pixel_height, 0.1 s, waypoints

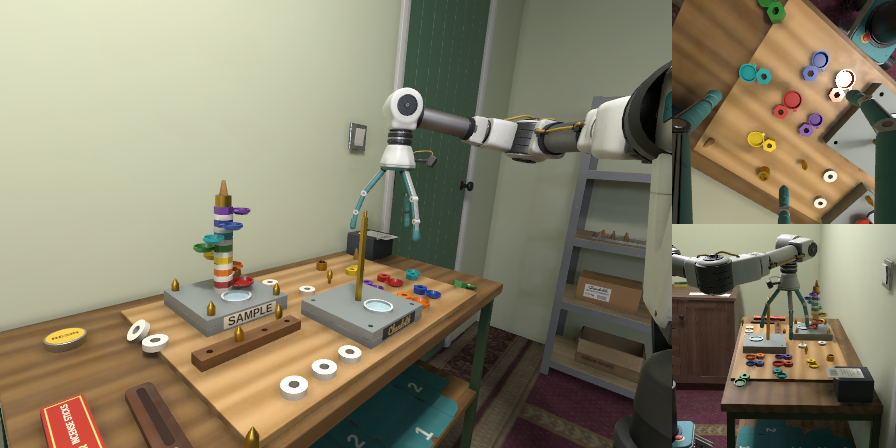R 150 156 835, 0 100 0, -57 0 -82, 175, tips 0 -96 200, 83 48 200, -83 48 200. Base. Camera 310, 1 18 98, 100 -7 0

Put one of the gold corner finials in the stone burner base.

R389248099500500500500
